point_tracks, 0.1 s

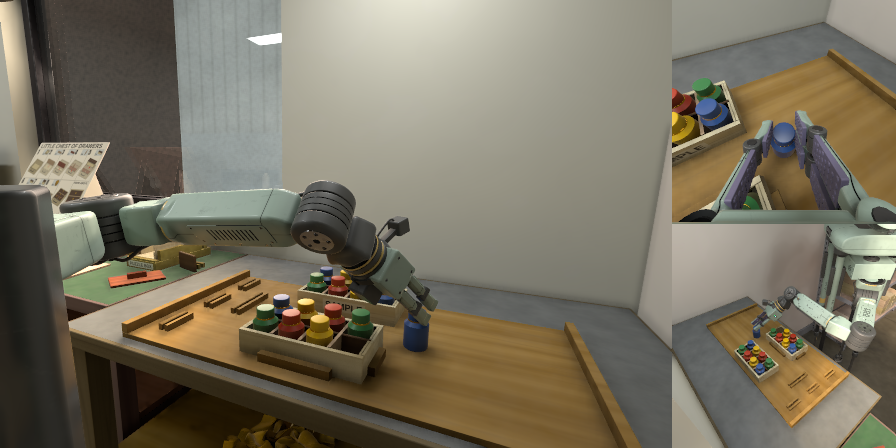R 129 131 571, 59 57 58, 62 15 -77, 27. Base. Camera 310, 2 -99 -17
0: (376.2, 267.3, 0.501)
1: (403.1, 299.1, 0.589)
2: (426.1, 308.4, 0.553)
base: (0.000, 0.000, 0.000)

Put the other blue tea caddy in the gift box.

0: (376.1, 254.5, 0.497)
1: (409.6, 290.8, 0.575)
2: (419.4, 294.5, 0.559)
